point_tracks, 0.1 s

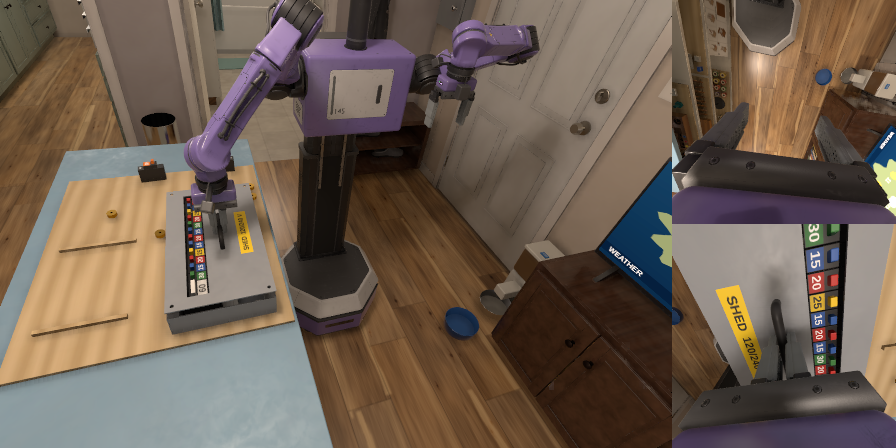R -290 7 899, -9 75 66, -94 14 -29, 11. L 310 -294 1027, -9 75 66, 95 -14 29, 94. Base. Camera 1562, 9 -75 -66
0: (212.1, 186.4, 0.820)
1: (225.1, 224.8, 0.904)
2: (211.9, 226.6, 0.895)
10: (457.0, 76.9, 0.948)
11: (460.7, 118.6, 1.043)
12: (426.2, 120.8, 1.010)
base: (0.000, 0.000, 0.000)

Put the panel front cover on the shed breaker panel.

0: (213.0, 185.5, 0.822)
1: (223.1, 224.5, 0.903)
2: (214.7, 225.7, 0.897)
10: (457.1, 76.8, 0.949)
11: (460.8, 118.5, 1.044)
12: (426.3, 120.6, 1.011)
